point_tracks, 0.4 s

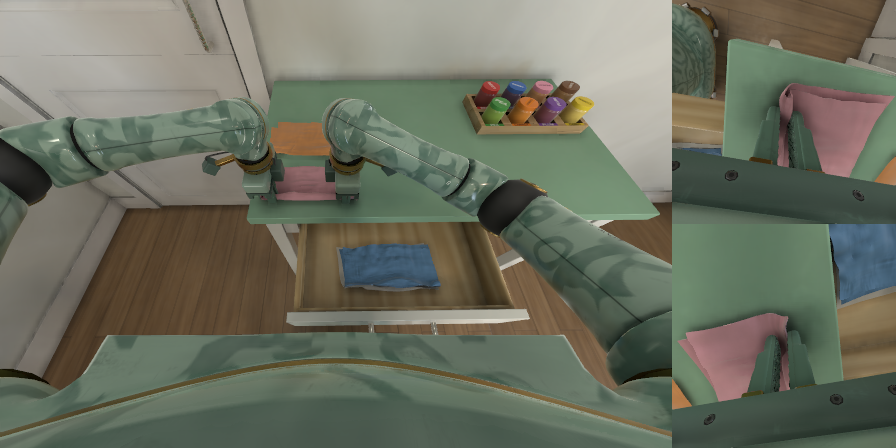R 24 -69 549, 1 42 91, 0 91 -42, 10. L -155 -70 550, 0 42 91, 0 -91 42, 11. Base. Head 0 62. Camera 1285, 0 -47 -88
0: (346.6, 162.1, 0.440)
1: (344.6, 189.8, 0.555)
2: (344.8, 200.2, 0.543)
10: (256.3, 161.5, 0.441)
11: (272.4, 189.1, 0.556)
12: (271.0, 199.7, 0.543)
base: (0.000, 0.000, 0.000)
head: (-0.001, 1.081)

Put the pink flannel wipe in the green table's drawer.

0: (346.7, 160.2, 0.447)
1: (344.7, 188.6, 0.561)
2: (344.8, 197.6, 0.550)
10: (257.2, 158.9, 0.446)
11: (272.9, 187.3, 0.561)
12: (271.6, 197.0, 0.549)
